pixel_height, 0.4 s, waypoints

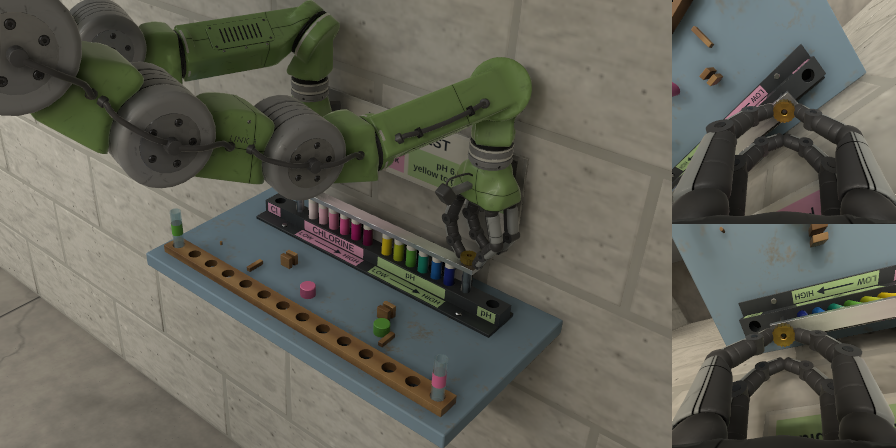R 212 677 987, 0 100 0, -60 0 80, 18, tips 18 -17 146, 18 17 146, -18 5 142, -18 -6 142. L -39 677 1203, 0 100 0, -10 0 100, 17, tips 19 16 146, 18 -17 146, -18 -5 142, -18 5 142. Base. Camera 770, 0 54 84, 100 -1 0

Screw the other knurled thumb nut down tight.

R480255093500611500485t500521490i500471486m500484491r500517491 L306180094500605500485t500480490i500528486m500517491r500484491 B500500500
